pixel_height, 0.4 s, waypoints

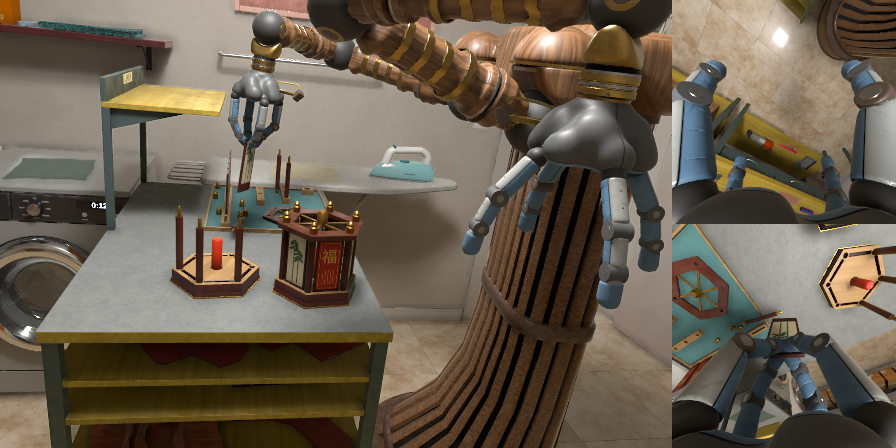R -196 257 1318, -11 99 -2, -90 -11 -42, 5, tips 0 -13 176, 12 -2 176, -1 12 176, -12 2 176. L 296 204 569, 0 100 0, -2 0 100, 195, tips 0 110 179, 110 0 179, 0 -110 179, -110 0 179. Base. Camera 544, 3 33 94, 99 -10 0

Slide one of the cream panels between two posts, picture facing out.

R240140314497549494495t499523484i471509478m505468476r532490476 L561250340 B500500500
